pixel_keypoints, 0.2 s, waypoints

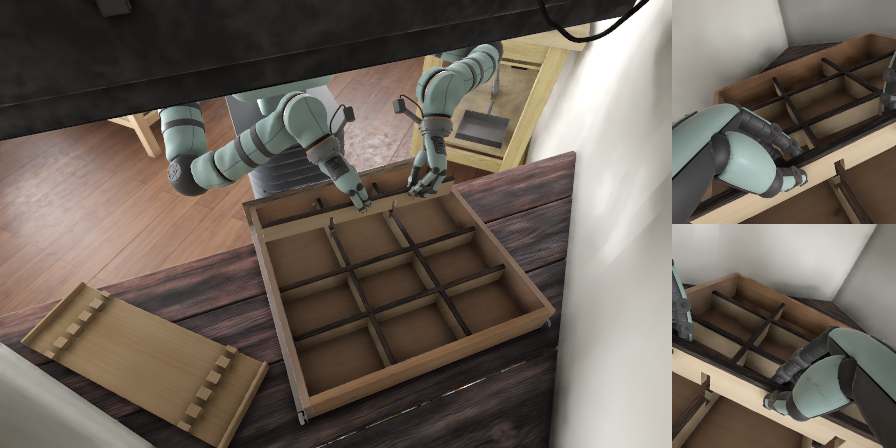R 56 -45 714, 45 52 72, 30 68 -67, 4, tips 11 30 105, 16 46 105, 4 47 105. L 161 -70 741, -41 73 55, -39 -68 62, 3, tips 13 -29 105, 23 -44 105, 3 -46 105. Base. Camera 1452, -3 -65 -76

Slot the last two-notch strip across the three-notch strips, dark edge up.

R502409508527463504530471510t505522490i501487495m500493497 L610376506575446503579454508t502478491i494514493m500506497 B500500500
